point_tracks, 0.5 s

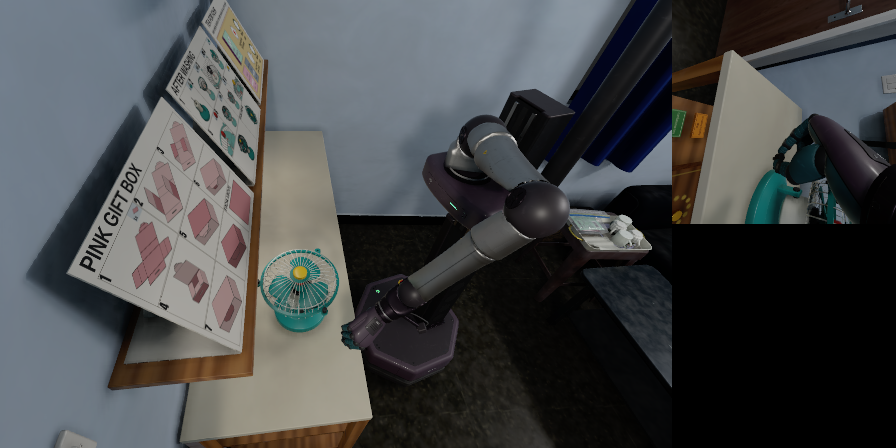R 31 315 897, -57 31 76, -50 61 -62, 1, tips 15 36 125, 16 59 125, 7 45 63, -10 43 56, -22 42 51. Base. Camera 957, 8 -68 -73
0: (374.4, 333.2, 0.805)
1: (347.8, 332.0, 0.903)
2: (344.2, 338.2, 0.890)
3: (0.015, 0.036, 0.125)
4: (0.016, 0.059, 0.125)
5: (0.007, 0.045, 0.063)
6: (-0.010, 0.043, 0.056)
7: (-0.022, 0.042, 0.051)
base: (0.000, 0.000, 0.000)

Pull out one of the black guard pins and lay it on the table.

0: (371.9, 345.6, 0.856)
1: (346.4, 343.8, 0.952)
2: (343.3, 349.5, 0.940)
3: (0.017, 0.044, 0.122)
4: (0.017, 0.050, 0.122)
6: (-0.010, 0.044, 0.056)
7: (-0.021, 0.041, 0.051)
